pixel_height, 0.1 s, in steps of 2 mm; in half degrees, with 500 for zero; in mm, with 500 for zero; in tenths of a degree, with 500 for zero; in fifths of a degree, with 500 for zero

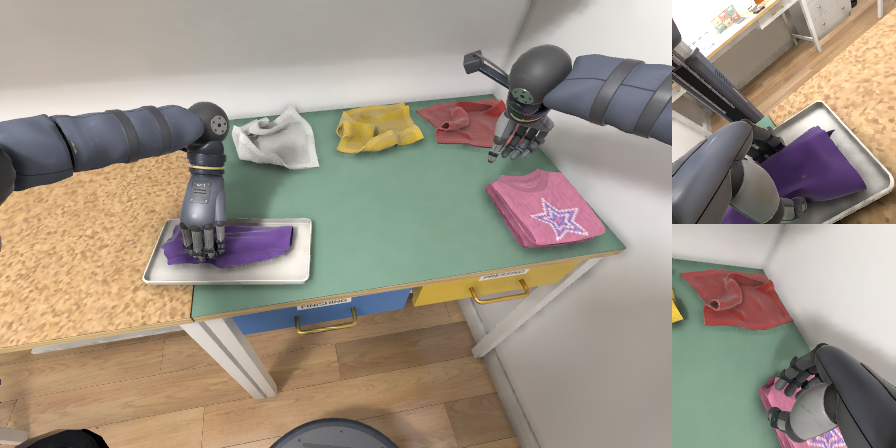R 322 421 511, -8 100 -1, 71 6 71, 21, tips 15 29 124, 21 65 125, 4 65 126, -13 65 121, -28 67 110. L -262 526 376, -12 99 -1, 2 1 100, 53, tips 16 -13 125, 21 -81 126, 4 -81 125, -12 -80 121, -27 -77 109. Base. Head 5 52. Camera 1353, 0 79 62, 100 0 0

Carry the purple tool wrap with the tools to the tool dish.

R497151466500500500499t500500500m500500500r500501500l500499500 L202242411501492495485t501478497i500512499m500505499r500502500l500499500 B500500500
